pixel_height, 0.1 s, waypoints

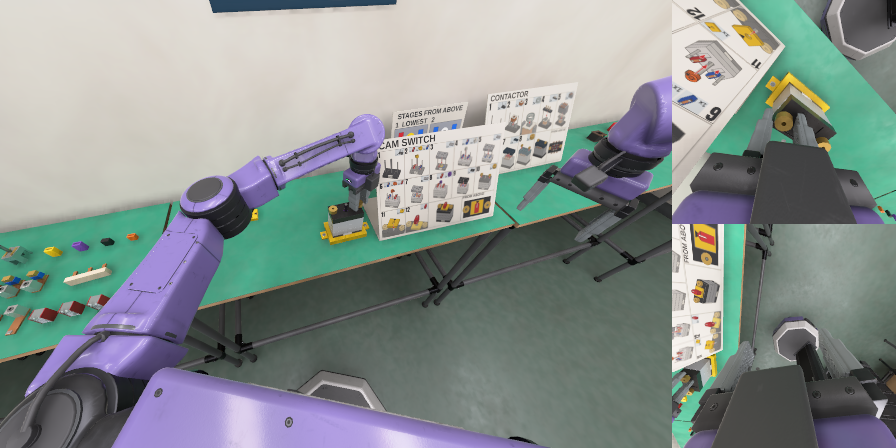R 426 331 289, 0 100 0, 65 0 -76, 94. L 66 465 466, 0 100 0, -72 0 -70, 32. Base. Camera 589, 0 77 63, 100 0 0

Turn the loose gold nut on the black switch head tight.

R552216259499499501500 L358201125500378500500 B500500500
